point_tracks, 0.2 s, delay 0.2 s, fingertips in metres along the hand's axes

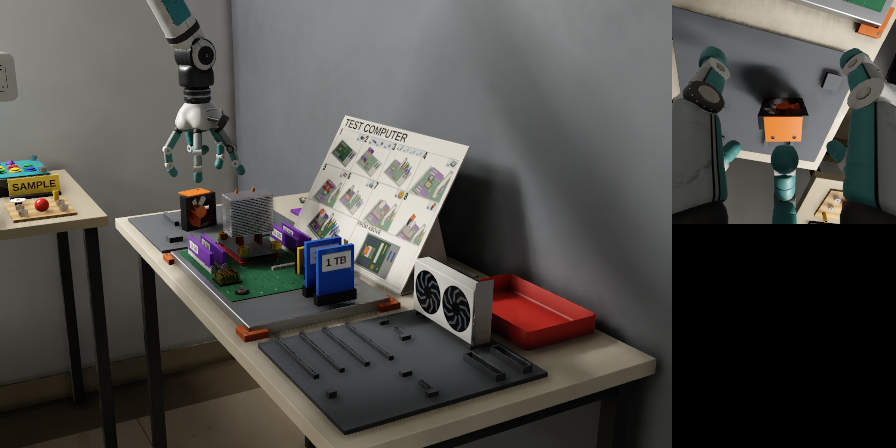R -305 -126 1790, 0 96 28, -98 -6 21, 101, tips 0 -94 145, 88 -29 145, 36 49 147, 13 -17 93, -58 -19 146. Base. Camera 555, 0 -96 -29
0: (197.3, 114.0, 1.756)
1: (225.5, 168.3, 1.778)
2: (174.8, 165.9, 1.803)
3 thumb: (0.000, -0.094, 0.145)
4 index: (0.088, -0.029, 0.145)
5 middle: (0.036, 0.049, 0.147)
6 ring: (0.013, -0.017, 0.093)
7 little: (-0.058, -0.019, 0.146)
base: (0.000, 0.000, 0.000)

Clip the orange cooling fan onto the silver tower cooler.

0: (197.9, 146.5, 1.782)
1: (225.8, 199.5, 1.806)
2: (175.7, 196.7, 1.829)
4 index: (0.088, -0.028, 0.146)
6 ring: (0.012, -0.016, 0.093)
